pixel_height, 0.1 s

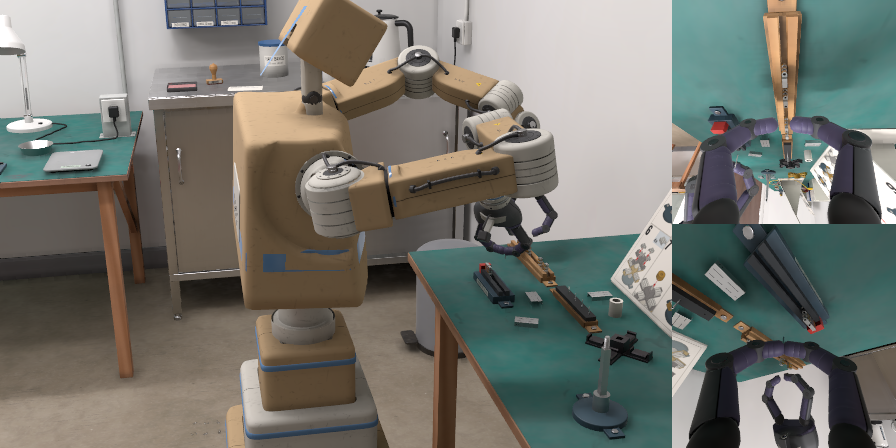R 322 657 1578, 23 90 37, -85 1 52, 0, tips 0 -7 130, 0 6 131. L 397 672 1698, 6 91 -42, 99 1 15, 12, tips 0 14 130, 0 -14 130. Base. Camera 729, -1 35 94, 100 2 0

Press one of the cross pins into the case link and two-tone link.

R491252068500500501500t500508494i500488492 L529242046500500499500t500499500i500500500 B500500500
